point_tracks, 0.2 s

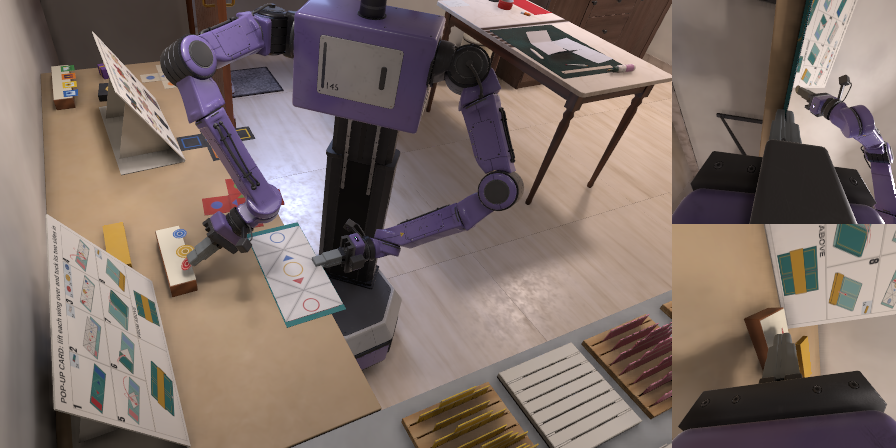R -330 79 1125, -79 61 10, -45 -47 -76, 0. L -47 99 1252, -90 23 -36, 8 -73 -68, 1. Base. Camera 1726, 8 -73 -68
0: (232.6, 225.7, 1.113)
1: (195.9, 258.9, 1.132)
2: (190.1, 255.3, 1.117)
10: (357.9, 249.9, 1.295)
11: (317.0, 258.6, 1.245)
12: (316.5, 264.0, 1.259)
base: (0.000, 0.000, 0.000)

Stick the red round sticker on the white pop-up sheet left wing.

0: (232.4, 217.2, 1.094)
1: (195.0, 250.9, 1.113)
2: (189.0, 247.2, 1.098)
10: (357.9, 249.7, 1.295)
11: (317.0, 258.5, 1.246)
12: (316.5, 263.8, 1.259)
